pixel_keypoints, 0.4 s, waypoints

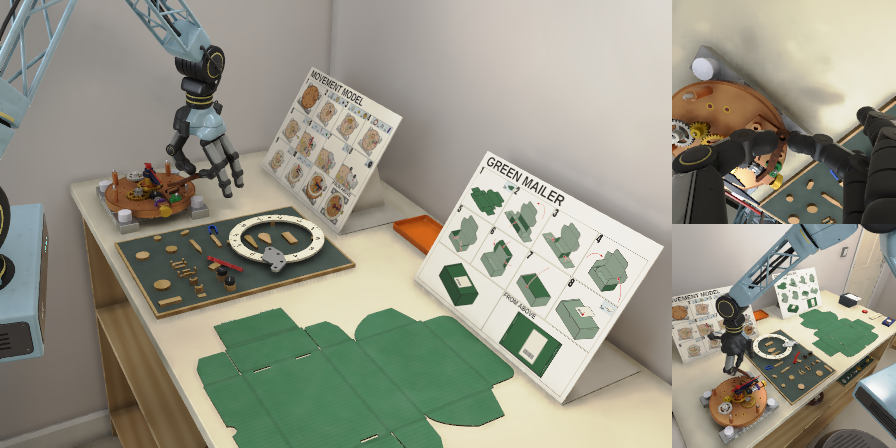R -328 -117 1707, -11 86 49, 92 28 -28, 10, tips 0 -19 158, 30 94 176, 0 14 160, -30 98 175. Base. Camera 804, 5 -88 -47

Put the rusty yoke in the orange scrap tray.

R368348499363417499370420500t500515491i500500500m500477486r500497501 B500500500
